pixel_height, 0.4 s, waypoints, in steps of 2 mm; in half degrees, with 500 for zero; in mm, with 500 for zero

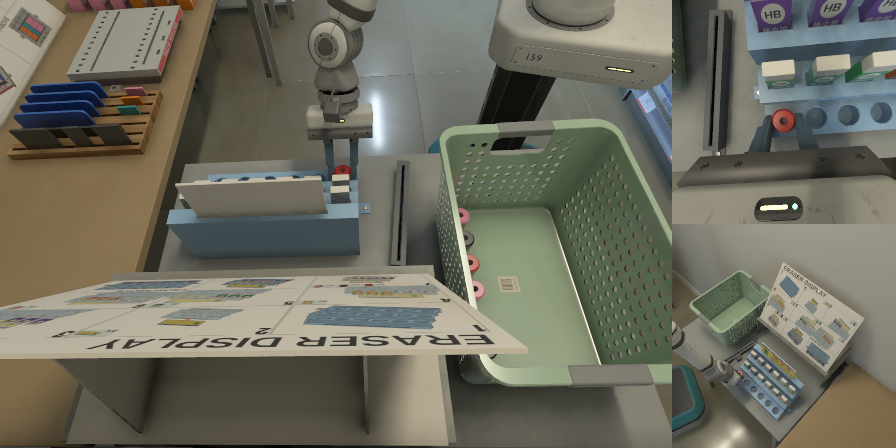R -29 579 449, -1 91 -42, -100 -1 0, 30. Camera 1427, -6 86 50, 100 7 0

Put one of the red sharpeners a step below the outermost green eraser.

R342170424500500500515
